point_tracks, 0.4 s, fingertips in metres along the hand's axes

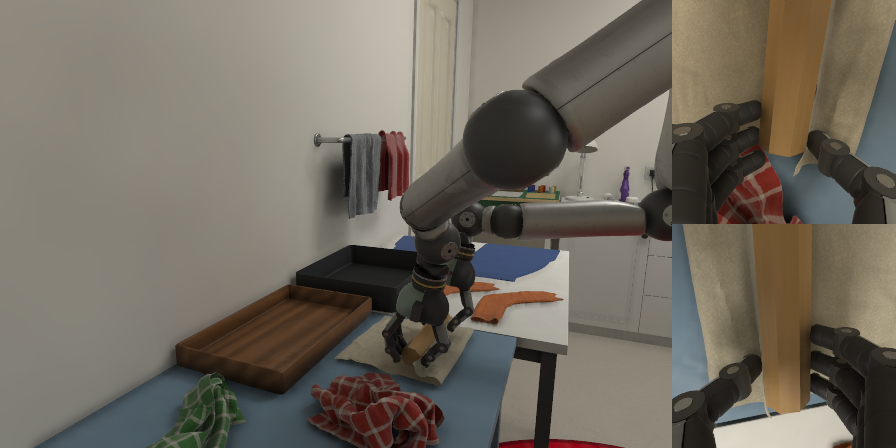R 232 213 1039, -24 96 15, -88 -27 39, 35, tips 0 -26 145, 23 28 146, 0 26 147, -23 25 147. L 144 243 882, -12 91 39, 88 28 -38, 35, tips 0 27 145, 23 -25 147, 0 -26 147, -23 -22 146. Camera 448, 0 -98 -19
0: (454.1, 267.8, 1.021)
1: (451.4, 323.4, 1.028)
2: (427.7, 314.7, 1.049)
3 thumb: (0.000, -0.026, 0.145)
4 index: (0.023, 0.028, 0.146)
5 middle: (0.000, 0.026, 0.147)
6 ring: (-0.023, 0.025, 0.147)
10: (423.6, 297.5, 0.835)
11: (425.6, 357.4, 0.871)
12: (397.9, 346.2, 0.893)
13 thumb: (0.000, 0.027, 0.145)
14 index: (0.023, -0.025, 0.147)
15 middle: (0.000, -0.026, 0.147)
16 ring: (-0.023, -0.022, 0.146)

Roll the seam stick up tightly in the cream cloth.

0: (462.6, 258.4, 1.011)
1: (462.7, 314.3, 1.014)
2: (444.4, 309.9, 1.031)
3 thumb: (0.000, -0.009, 0.139)
4 index: (0.023, 0.019, 0.144)
5 middle: (0.000, 0.016, 0.144)
6 ring: (-0.023, 0.015, 0.144)
10: (433.4, 286.4, 0.823)
11: (438.4, 347.3, 0.856)
12: (417.1, 341.4, 0.873)
13 thumb: (0.000, 0.019, 0.143)
14 index: (0.023, -0.019, 0.146)
15 middle: (0.000, -0.021, 0.146)
16 ring: (-0.023, -0.020, 0.146)
